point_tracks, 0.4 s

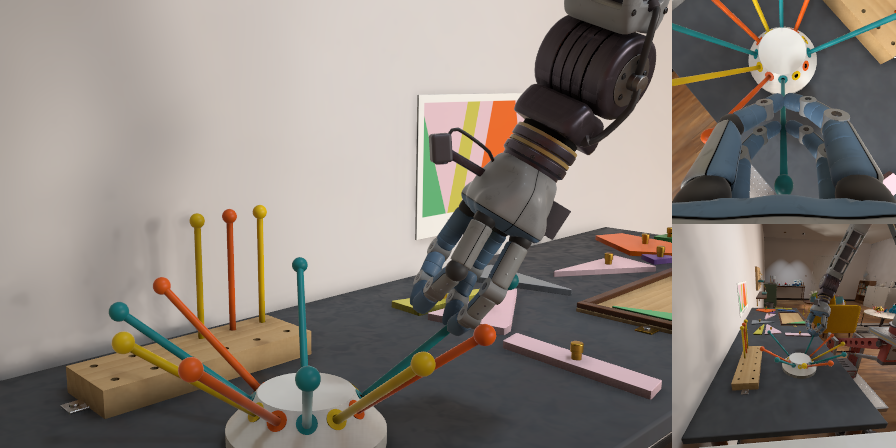R 97 75 686, -51 85 13, -5 -19 98, 0, tips 18 -6 146, 18 7 146, -18 9 147, -18 -11 147. Base. Camera 326, 0 -98 -18
0: (511.4, 193.2, 0.670)
1: (442.4, 308.1, 0.676)
2: (438.2, 301.7, 0.696)
3: (0.018, -0.006, 0.146)
4: (0.018, 0.007, 0.146)
5: (-0.018, 0.009, 0.147)
6: (-0.018, -0.011, 0.147)
base: (0.000, 0.000, 0.000)

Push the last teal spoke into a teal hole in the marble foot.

0: (498.7, 204.5, 0.671)
1: (428.9, 318.7, 0.677)
2: (425.2, 312.0, 0.697)
3: (0.018, -0.003, 0.145)
4: (0.018, 0.004, 0.145)
5: (-0.018, 0.002, 0.144)
6: (-0.018, -0.005, 0.144)
